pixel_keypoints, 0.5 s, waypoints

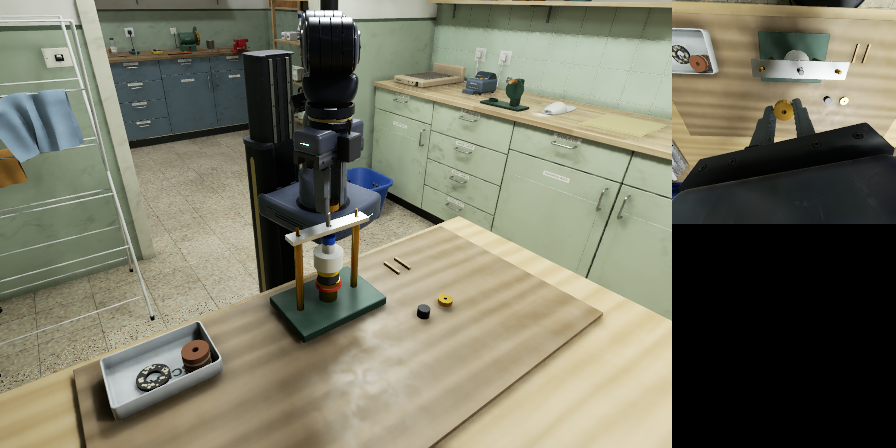R -9 -36 643, -1 88 48, 60 -38 70, 27. Base. Camera 1360, 1 -88 -48

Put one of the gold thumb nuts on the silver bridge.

R459345516456463519467450513 B500500500
